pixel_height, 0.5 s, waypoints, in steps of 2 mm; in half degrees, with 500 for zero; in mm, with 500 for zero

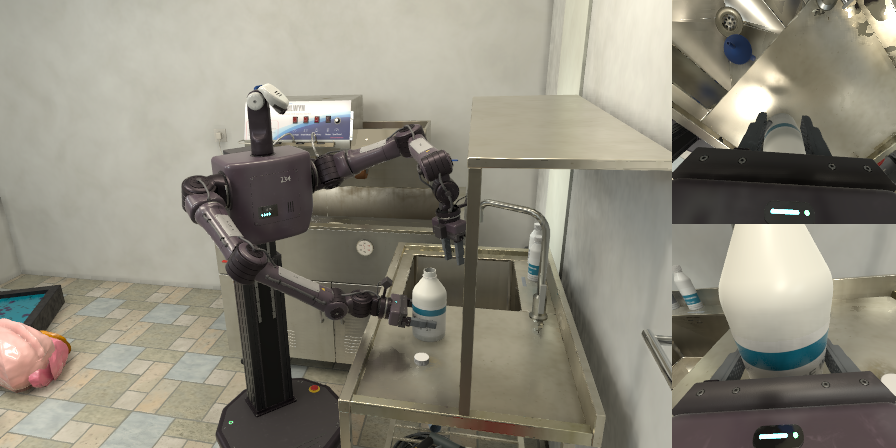R 240 763 1311, 98 18 -11, -11 1 -99, 89. L 316 611 1371, 14 99 -2, 43 -8 -90, 45. Camera 1656, -2 34 94, 100 5 0

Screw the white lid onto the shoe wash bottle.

R430315447500500500490 L442254543498432509525
